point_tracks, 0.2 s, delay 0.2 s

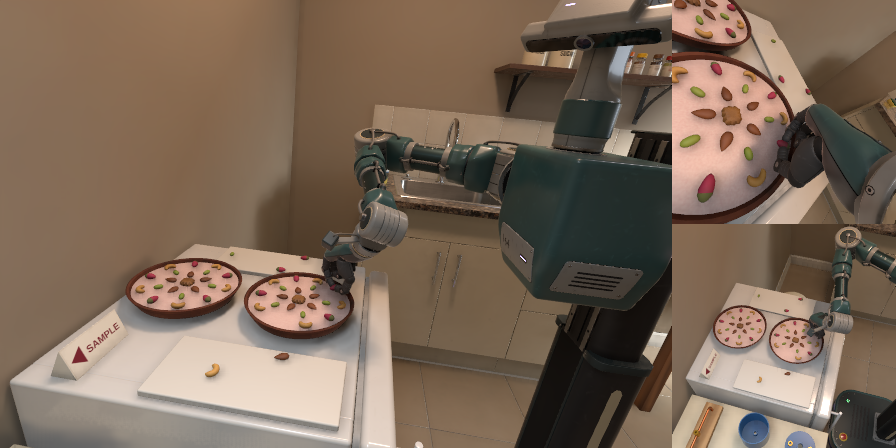R -2 149 768, -10 93 34, -54 -34 77, 2, tips 17 34 106, 18 57 108, 7 44 66, -10 41 59, -22 41 53. Base. Camera 432, 9 -94 -33
0: (339.7, 240.2, 0.727)
1: (336.5, 291.5, 0.760)
2: (331.4, 286.7, 0.776)
3: (0.017, 0.034, 0.106)
4: (0.018, 0.057, 0.108)
5: (0.007, 0.044, 0.066)
6: (-0.010, 0.041, 0.059)
7: (-0.022, 0.041, 0.053)
base: (0.000, 0.000, 0.000)

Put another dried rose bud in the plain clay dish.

0: (340.5, 243.4, 0.727)
1: (337.2, 294.5, 0.760)
2: (332.5, 290.1, 0.775)
3: (0.017, 0.035, 0.105)
4: (0.018, 0.053, 0.107)
6: (-0.010, 0.041, 0.060)
